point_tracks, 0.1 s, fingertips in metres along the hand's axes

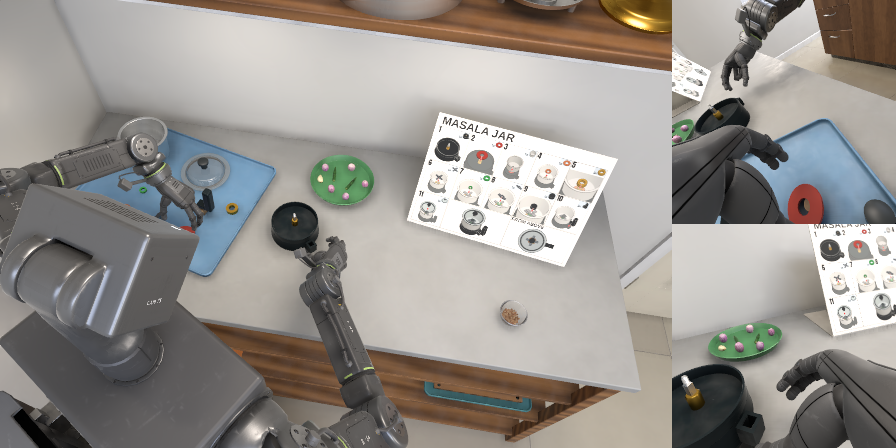R -39 62 1185, -46 -9 88, 80 -48 36, 50, tips 12 8 105, 20 71 105, 5 71 105, -9 34 55, -18 33 50. L -386 -8 1199, -15 73 67, -96 -27 7, 68, tips 13 1 104, 20 -80 106, 5 -80 105, -8 -34 56, -18 -33 50. Base. Camera 1082, 5 -55 -83
0: (342.1, 255.8, 1.079)
1: (307.3, 255.4, 1.173)
2: (330.7, 241.2, 1.198)
3 thumb: (0.012, 0.008, 0.105)
4 index: (0.020, 0.071, 0.105)
5 middle: (0.005, 0.071, 0.105)
6 ring: (-0.009, 0.034, 0.055)
7 little: (-0.018, 0.033, 0.050)
10: (175.9, 181.7, 1.119)
11: (162.4, 215.0, 1.202)
12: (195.9, 224.6, 1.196)
13 thumb: (0.013, 0.001, 0.104)
14 index: (0.020, -0.080, 0.106)
15 middle: (0.005, -0.080, 0.105)
16 ring: (-0.008, -0.034, 0.056)
17 little: (-0.018, -0.033, 0.050)
base: (0.000, 0.000, 0.000)

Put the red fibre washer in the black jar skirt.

0: (342.1, 255.9, 1.079)
1: (307.3, 255.5, 1.173)
2: (330.7, 241.3, 1.198)
3 thumb: (0.013, 0.008, 0.105)
10: (176.7, 184.2, 1.127)
11: (163.7, 217.2, 1.211)
12: (196.1, 226.4, 1.204)
13 thumb: (0.013, -0.002, 0.104)
14 index: (0.020, -0.079, 0.106)
15 middle: (0.005, -0.078, 0.105)
16 ring: (-0.008, -0.033, 0.056)
17 little: (-0.018, -0.032, 0.050)
